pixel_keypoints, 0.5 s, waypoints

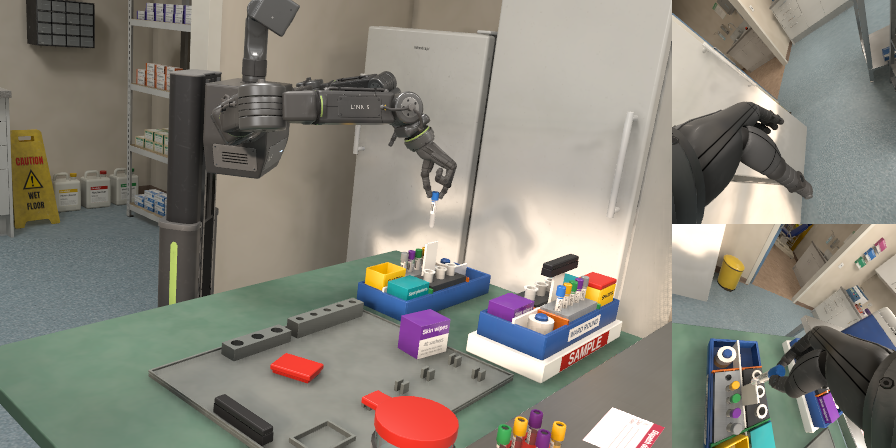R 217 -66 1513, -9 96 26, 99 7 8, 5, tips 14 26 104, 14 50 105, 5 38 53, -8 36 47, -19 35 43. L 221 -246 2178, -9 96 26, -98 -13 13, 81, tips 13 10 103, 18 -89 104, 3 -90 105, -11 -90 102, -24 -88 86. Base. Camera 552, 9 -96 -27

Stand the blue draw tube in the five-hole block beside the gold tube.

R606407531594486531602487531t502512496i502489496m500500500r500499501l500500500 L574324500 B500500500
